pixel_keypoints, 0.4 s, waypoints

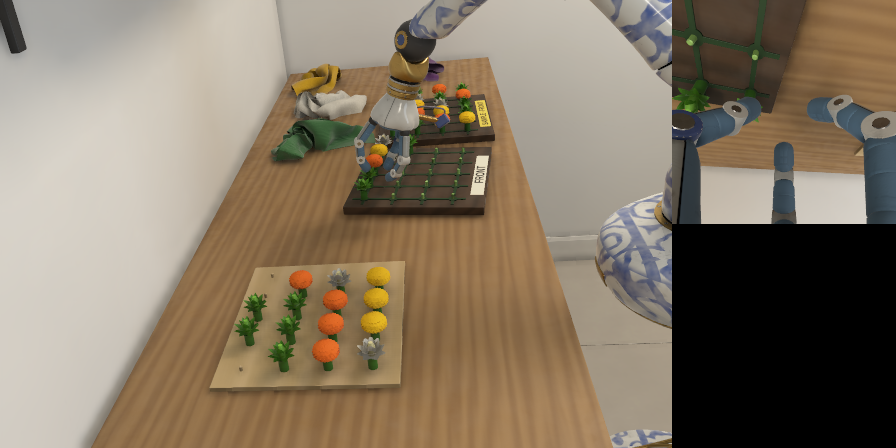R 89 -109 1423, -21 87 45, -47 31 -82, 42, tips 0 -29 146, 25 15 146, -25 14 147. Base. Camera 663, -11 -88 -45

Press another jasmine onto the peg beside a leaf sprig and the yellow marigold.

R533376403532462409516481402t500500500i499500500m500500500 B500500500
